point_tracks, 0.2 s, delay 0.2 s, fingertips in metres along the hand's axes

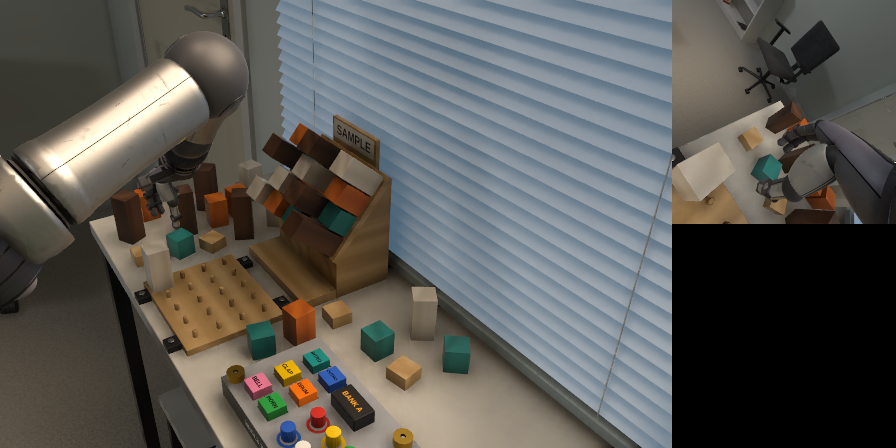R -291 -14 1119, 0 86 51, -67 -38 64, 49, tips 12 8 104, 20 70 106, 5 70 106, -9 34 55. Base. Camera 1390, 0 -86 -51
0: (154.9, 150.4, 1.058)
1: (175.5, 222.2, 1.097)
2: (155.1, 207.4, 1.141)
3 thumb: (0.012, 0.008, 0.104)
4 index: (0.020, 0.070, 0.106)
5 middle: (0.005, 0.070, 0.106)
6 ring: (-0.009, 0.034, 0.055)
base: (0.000, 0.000, 0.000)

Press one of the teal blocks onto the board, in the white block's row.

0: (167.5, 159.4, 1.117)
1: (188.3, 226.6, 1.159)
2: (164.5, 213.7, 1.198)
5 middle: (0.006, 0.070, 0.106)
